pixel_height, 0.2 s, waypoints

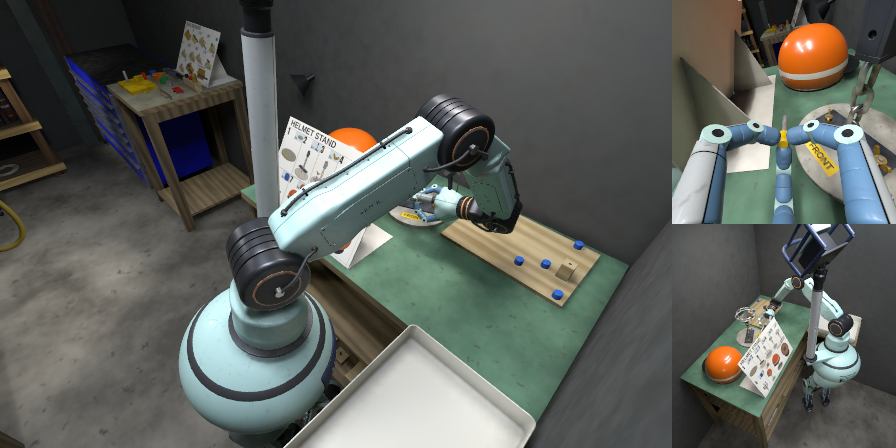R 219 615 801, -68 32 66, 67 64 37, 9, tips 0 -13 132, 11 6 132, -11 6 132. Base. Camera 738, -1 66 75, 100 1 0

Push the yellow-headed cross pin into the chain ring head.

R405191140496514526491t500506497i490495492m510495493 B500500500
